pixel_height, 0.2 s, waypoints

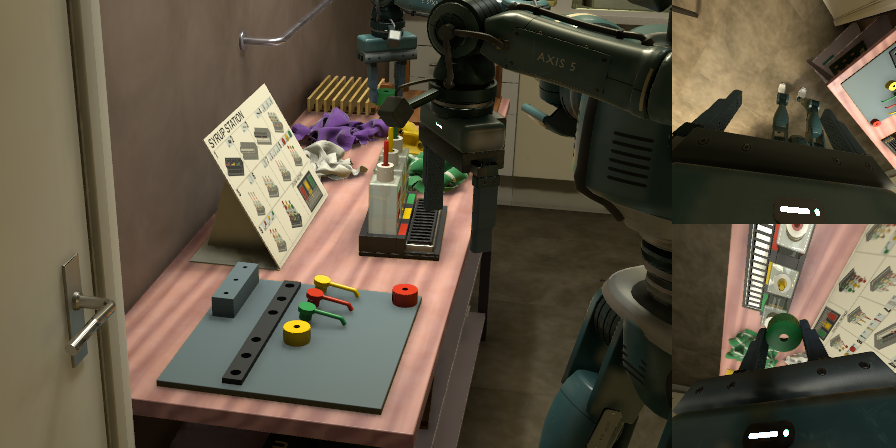R 101 606 2108, 0 100 -1, -94 0 -34, 43. L 129 446 1077, 0 100 0, -33 0 95, 110. Base. Camera 884, 0 39 92, 100 0 0

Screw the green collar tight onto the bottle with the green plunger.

R393096265501500500491 L455218438 B500500500
